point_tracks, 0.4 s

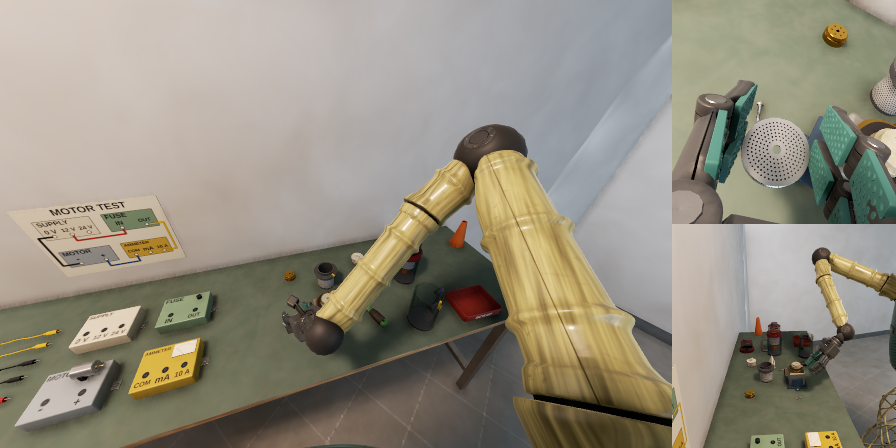R -119 281 688, -40 21 89, 84 -30 45, 52. Base. Camera 1618, 0 -83 -55
0: (307.8, 321.7, 0.581)
1: (285.2, 320.2, 0.672)
2: (306.9, 308.9, 0.704)
base: (0.000, 0.000, 0.000)

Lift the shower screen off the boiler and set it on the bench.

0: (304.1, 346.1, 0.611)
1: (282.1, 343.1, 0.698)
2: (299.6, 331.3, 0.730)
